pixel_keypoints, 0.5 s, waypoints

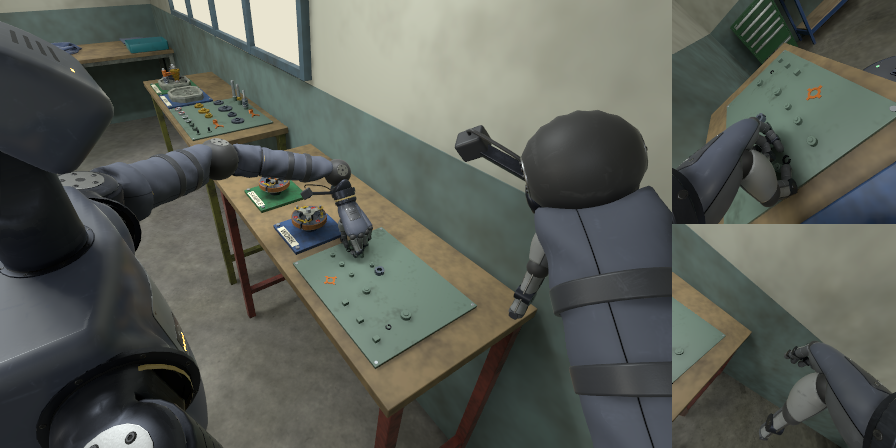R 248 73 431, 0 81 59, 83 -33 45, 96, tips 15 -12 123, 21 106 124, 4 106 125, -13 107 122, -28 104 102. L 40 77 1031, 1 80 60, -46 -53 71, 10, tips 18 -29 107, 18 -65 108, 6 -43 74, -10 -40 66, -21 -39 60. Base. Camera 672, 0 -80 -60

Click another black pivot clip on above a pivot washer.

R752463501 L514488501512537498515544504t500495500i501509500m500500500l500500499 B500500501
